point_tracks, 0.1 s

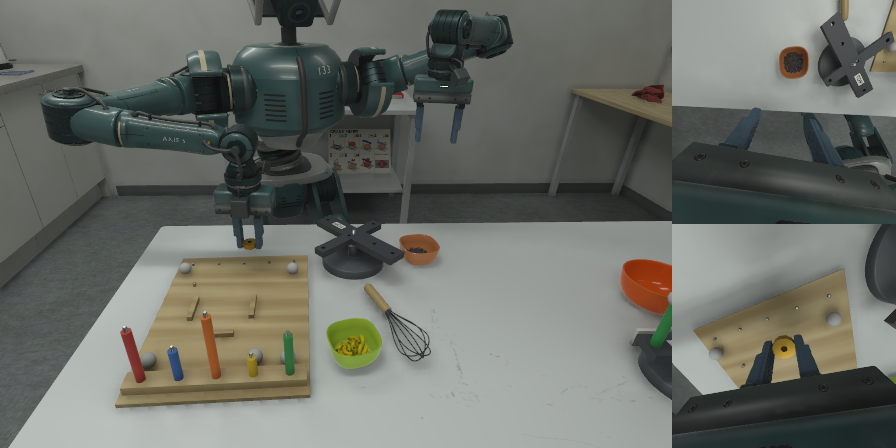R -178 37 838, -1 88 48, 100 4 -5, 28. L 214 -188 864, -1 88 48, -99 -7 11, 64. Base. Camera 1265, 1 -88 -48
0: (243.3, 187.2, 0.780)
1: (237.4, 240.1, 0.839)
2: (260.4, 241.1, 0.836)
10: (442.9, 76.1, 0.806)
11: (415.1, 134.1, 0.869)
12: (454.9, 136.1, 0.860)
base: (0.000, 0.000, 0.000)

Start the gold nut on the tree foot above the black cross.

0: (262.1, 177.8, 0.781)
1: (257.8, 232.7, 0.834)
2: (274.9, 231.0, 0.841)
10: (442.8, 76.0, 0.806)
11: (415.0, 134.1, 0.869)
12: (454.8, 136.1, 0.860)
